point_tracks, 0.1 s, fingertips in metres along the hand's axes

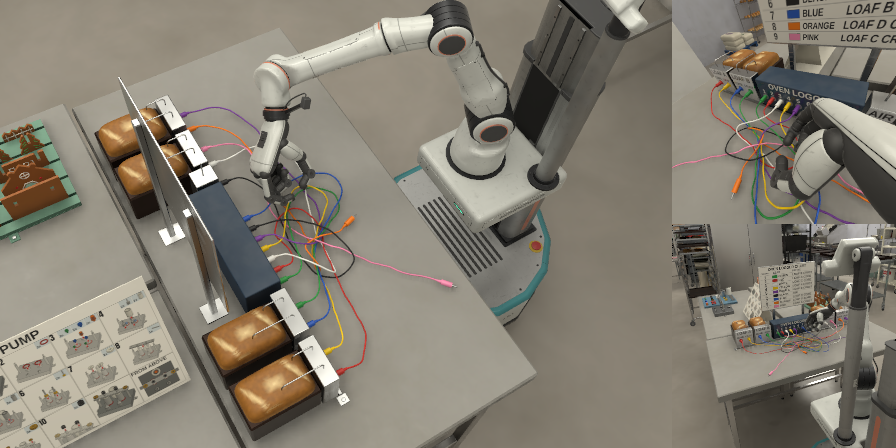R -91 -73 1771, 52 69 50, -69 68 -23, 9, tips 24 45 155, 25 89 157, 9 61 105, -14 57 94, -31 56 84. Base. Camera 1583, 4 -51 -86
0: (270.9, 157.5, 1.711)
1: (302.5, 189.5, 1.774)
2: (294.1, 197.5, 1.767)
3 thumb: (0.024, 0.045, 0.155)
4 index: (0.025, 0.089, 0.157)
5 middle: (0.009, 0.061, 0.105)
6 ring: (-0.014, 0.057, 0.094)
7 little: (-0.031, 0.056, 0.084)
base: (0.000, 0.000, 0.000)

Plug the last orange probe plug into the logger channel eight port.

0: (272.7, 160.6, 1.707)
1: (305.5, 189.2, 1.776)
2: (298.4, 198.1, 1.767)
3 thumb: (0.025, 0.044, 0.155)
4 index: (0.025, 0.089, 0.156)
7 little: (-0.030, 0.056, 0.084)
